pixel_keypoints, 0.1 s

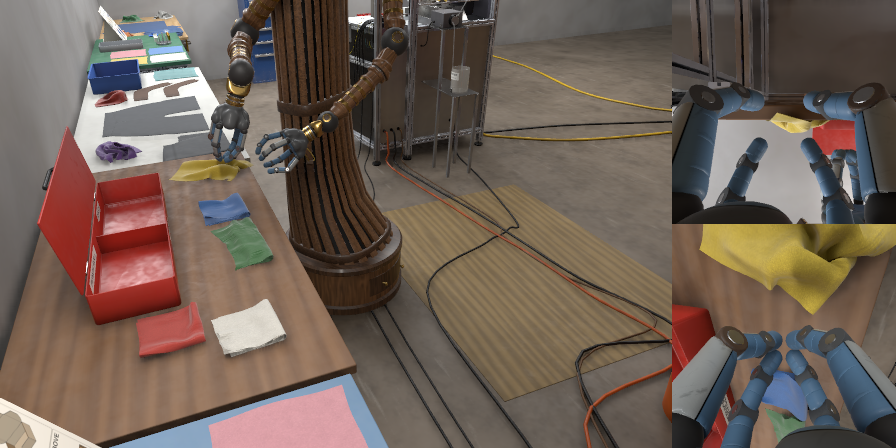R -382 -231 1686, -29 88 38, 87 40 -27, 14, tips 0 -16 179, 17 0 179, 0 17 179, -17 0 179. L -269 -242 1905, -84 53 -4, 53 83 -17, 68, tips 0 44 179, 44 0 179, 0 -44 179, -44 0 179. Base. Camera 1599, -3 -86 -51

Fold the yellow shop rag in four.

R394346500382393501392401499t500500500i500500500m500500500r500500500 L456380500436420500422388500t500500500i500500500m500499500r500500500 B500500500
